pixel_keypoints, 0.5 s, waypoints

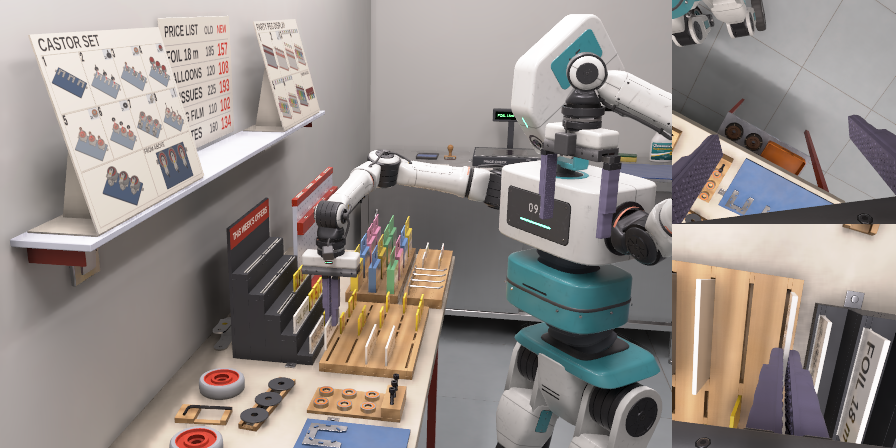R -11 227 1795, 1 96 28, -98 -5 21, 4. L 418 -5 1331, 1 96 27, 45 24 -86, 128. Base. Camera 807, -1 -96 -27

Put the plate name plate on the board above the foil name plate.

R473510498474582502468580501 L740394500 B500500500
